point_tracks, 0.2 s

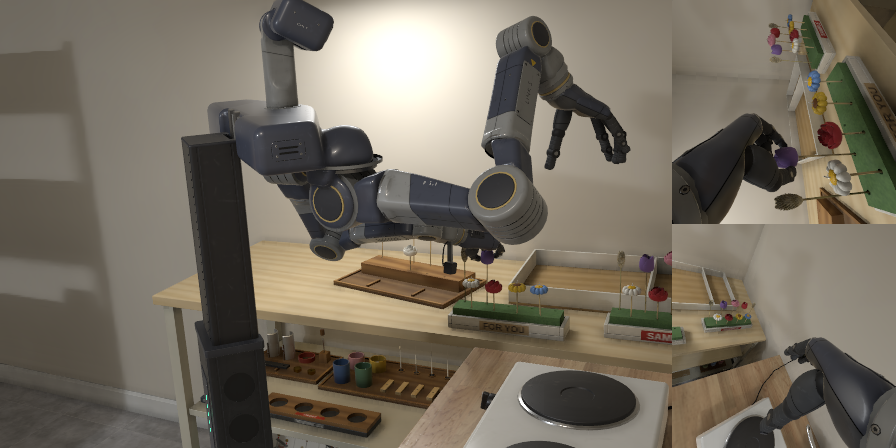R 425 -112 1293, 8 96 26, 97 -13 19, 96, tips 15 -12 123, 21 106 124, 4 106 125, -13 107 122, -28 104 102. L 370 80 1831, 25 44 86, -96 21 17, 16, tips 13 -26 124, 15 -69 125, 7 -45 63, -10 -43 56, -22 -42 50. Base. Camera 743, -7 -96 -25
0: (581.2, 88.2, 1.262)
1: (549.7, 162.0, 1.282)
2: (610.7, 154.4, 1.304)
3: (0.015, -0.012, 0.123)
4: (0.021, 0.106, 0.124)
5: (0.004, 0.106, 0.125)
6: (-0.013, 0.107, 0.122)
7: (-0.028, 0.104, 0.102)
10: (481.8, 234.6, 1.728)
11: (478.6, 256.9, 1.834)
12: (493.2, 254.0, 1.828)
13: (0.013, -0.026, 0.124)
14: (0.015, -0.069, 0.125)
15: (0.007, -0.045, 0.063)
16: (-0.010, -0.043, 0.056)
17: (-0.022, -0.042, 0.050)
base: (0.000, 0.000, 0.000)

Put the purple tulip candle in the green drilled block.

0: (581.0, 88.2, 1.261)
1: (549.6, 162.0, 1.282)
2: (610.6, 154.3, 1.304)
10: (481.8, 237.3, 1.730)
11: (478.9, 259.4, 1.836)
12: (493.0, 256.5, 1.830)
13: (0.014, -0.025, 0.124)
14: (0.015, -0.070, 0.125)
15: (0.007, -0.044, 0.063)
17: (-0.021, -0.042, 0.050)
